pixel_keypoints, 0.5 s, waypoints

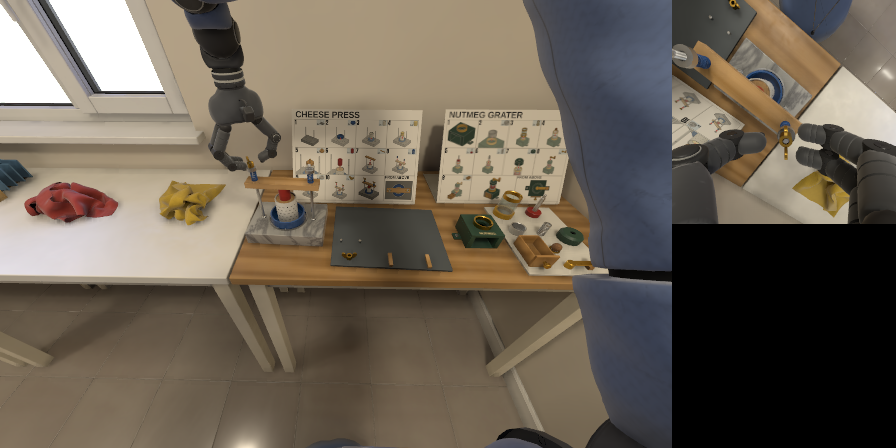R -215 -154 625, 0 73 68, -84 37 -39, 34, tips 0 -32 159, 15 25 160, -15 25 160. Base. Head -6 42. Camera 1349, 0 -74 -68

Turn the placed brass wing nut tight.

R402337502422406497407412507t500509500i500491500m500491500 B500500500
